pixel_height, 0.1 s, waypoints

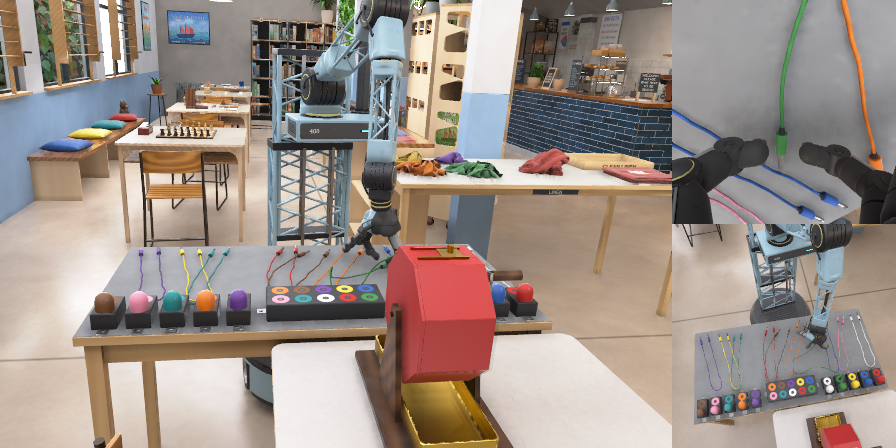R 167 589 1490, 10 99 13, -71 -2 70, 29, tips 0 -27 158, 30 125 157, 0 25 160, -30 125 156. Base. Camera 614, 1 31 95, 100 -4 0

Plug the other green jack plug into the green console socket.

R381265008499499499490t500505500i500500500m500495500r500501500 B500500500
